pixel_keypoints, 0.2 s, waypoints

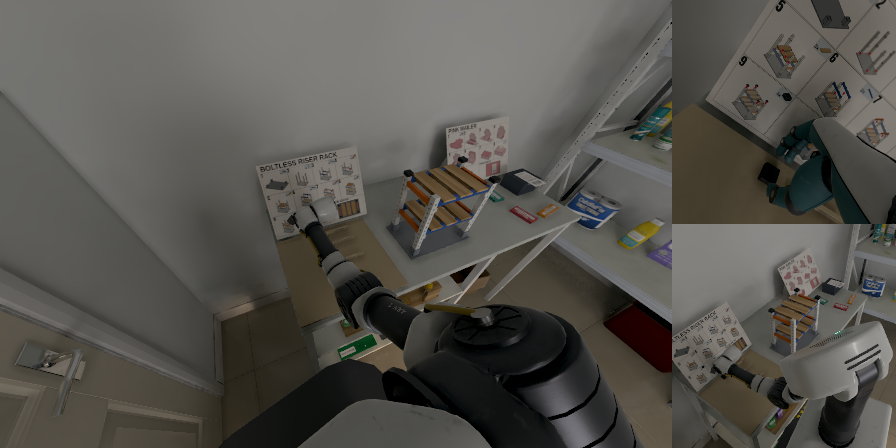R -92 27 904, 0 70 71, -38 -66 65, 36, tips 15 21 124, 24 72 125, 6 72 125, -10 40 66, -21 39 60. Base. Camera 712, 0 -70 -71

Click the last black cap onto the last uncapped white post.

R474480514480522509474505517t500500500i500500500m500500500r500500500l500500500 B500500500
